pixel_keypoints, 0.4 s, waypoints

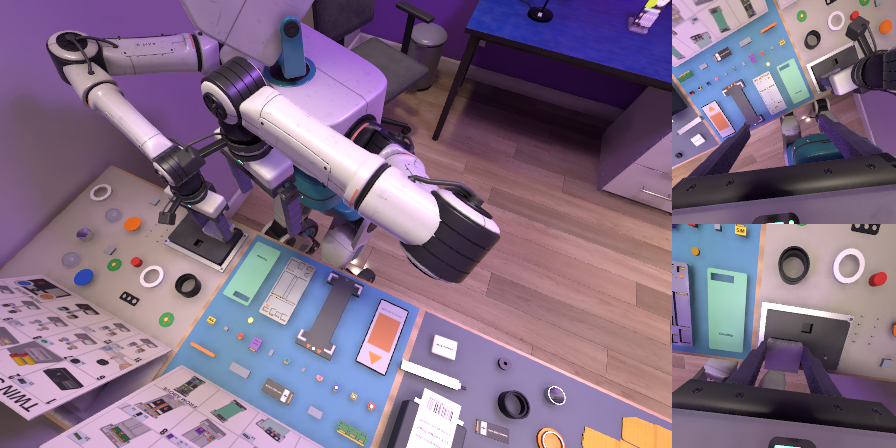R -312 15 860, -2 49 87, -90 -39 19, 61. L -125 -32 622, -2 49 87, -72 -61 33, 128. Base. Camera 826, 2 -49 -87

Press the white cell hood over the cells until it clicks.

R366480507392520513370504507 L421412500 B500500500
